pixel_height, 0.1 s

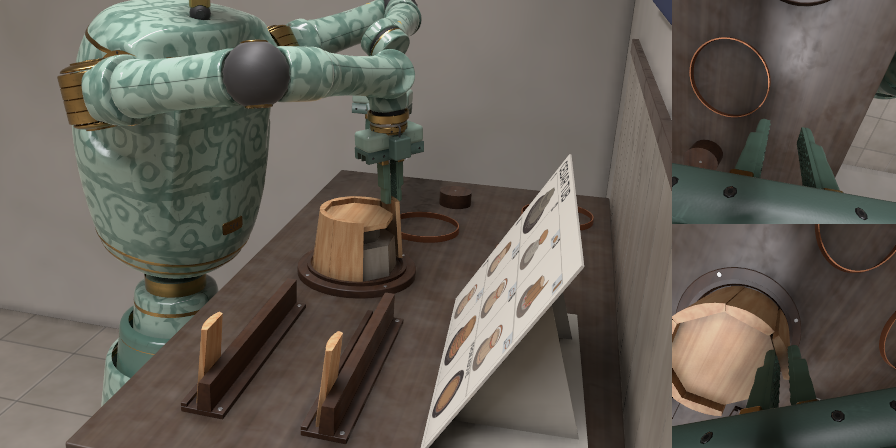R 104 450 1307, 8 100 4, 88 -9 47, 11. L 95 428 1524, -1 100 0, -96 -1 28, 30. Base. Camera 586, 1 36 93, 100 -2 0

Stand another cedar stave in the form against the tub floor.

R389198128500500500498 L379148157 B500500500
